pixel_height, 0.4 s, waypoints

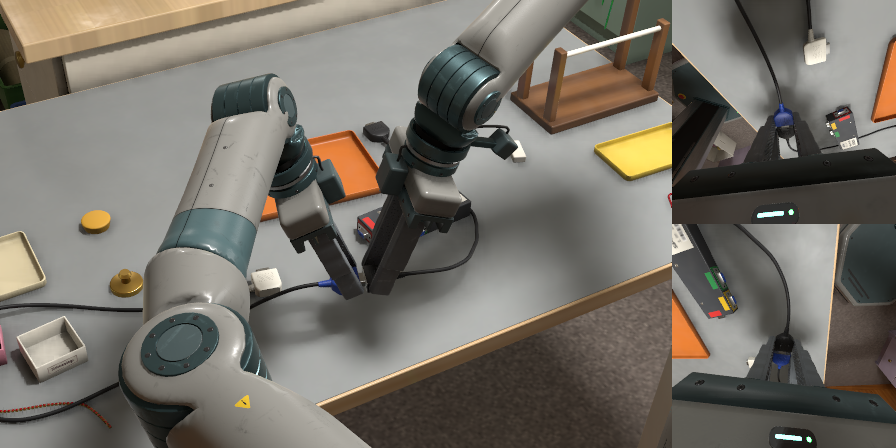R 54 793 842, -30 95 -6, 18 0 -98, 33. L 17 791 836, 37 92 7, -18 0 98, 33. Camera 860, 0 65 76, 100 0 0

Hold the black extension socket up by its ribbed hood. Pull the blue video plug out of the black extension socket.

R378262082500500500490 L335266083500500500467
